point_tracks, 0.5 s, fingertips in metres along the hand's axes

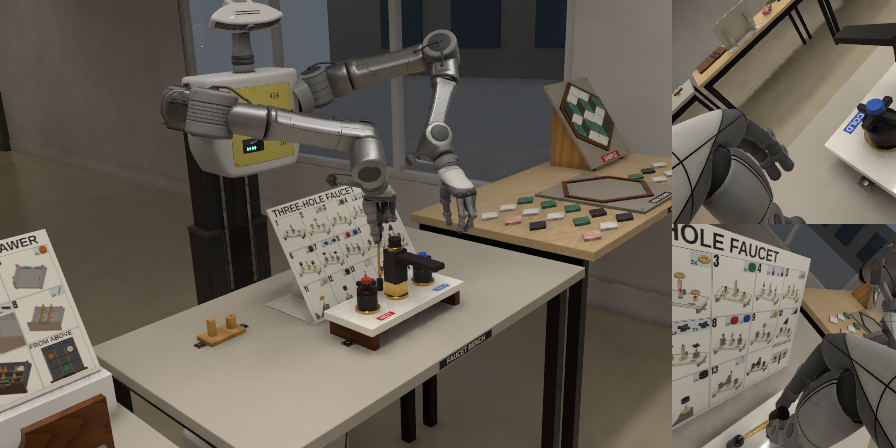R 100 27 1611, 7 95 31, 31 -31 90, 3, tips 16 38 134, 17 65 135, 7 49 67, -11 47 60. L 310 -1 1759, 5 95 30, -46 -24 85, 46, tips 14 -20 134, 26 -82 136, 7 -82 135, -11 -44 71. Base. Camera 717, -6 -95 -30
0: (374.4, 185.4, 1.575)
1: (375.8, 235.8, 1.601)
2: (378.3, 232.6, 1.621)
3 thumb: (0.016, 0.038, 0.134)
4 index: (0.017, 0.065, 0.135)
5 middle: (0.007, 0.049, 0.067)
6 ring: (-0.011, 0.047, 0.060)
10: (454.7, 177.7, 1.723)
11: (447.0, 219.6, 1.787)
12: (462.5, 225.9, 1.731)
13 thumb: (0.014, -0.020, 0.134)
14 index: (0.026, -0.082, 0.136)
15 middle: (0.007, -0.082, 0.135)
16 ring: (-0.011, -0.044, 0.071)
base: (0.000, 0.000, 0.000)

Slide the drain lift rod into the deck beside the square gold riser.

0: (374.5, 188.3, 1.577)
1: (376.1, 238.4, 1.605)
2: (378.2, 235.6, 1.622)
3 thumb: (0.016, 0.048, 0.131)
4 index: (0.018, 0.055, 0.132)
10: (454.8, 177.7, 1.723)
11: (447.0, 219.6, 1.787)
12: (462.6, 225.9, 1.730)
13 thumb: (0.014, -0.019, 0.134)
15 middle: (0.006, -0.082, 0.135)
